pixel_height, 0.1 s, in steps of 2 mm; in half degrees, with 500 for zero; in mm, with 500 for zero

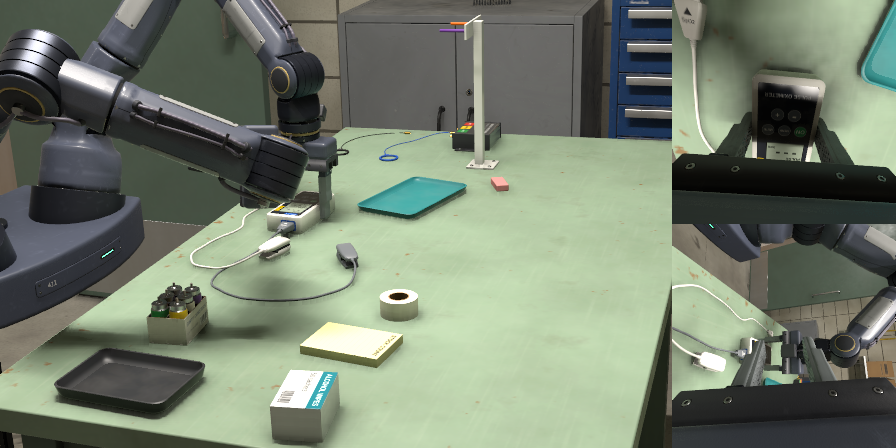R -150 439 1553, -25 23 94, 4 -97 25, 42. L -82 580 1769, -1 100 0, 91 0 -42, 65. Camera 1417, -2 33 95, 100 5 0

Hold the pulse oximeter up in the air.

R247164489 L303207419500500500490
